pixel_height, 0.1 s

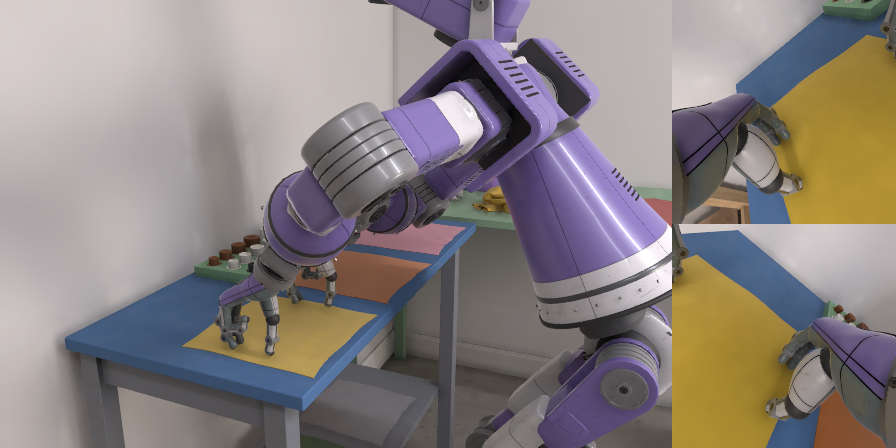R -56 463 1118, 0 100 0, -92 0 40, 50, tips 15 14 124, 23 79 125, 6 79 125, -10 40 66. L -147 464 936, 0 100 0, 88 0 -48, 50, tips 15 -14 125, 24 -79 125, 6 -79 125, -10 -40 66. Base. Camera 484, -1 27 96, 100 2 0

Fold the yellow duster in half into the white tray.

R311297020500500500501t500500500i500500500r500500500 L251342019t500500500i500500500m500500500r500500500 B500500500
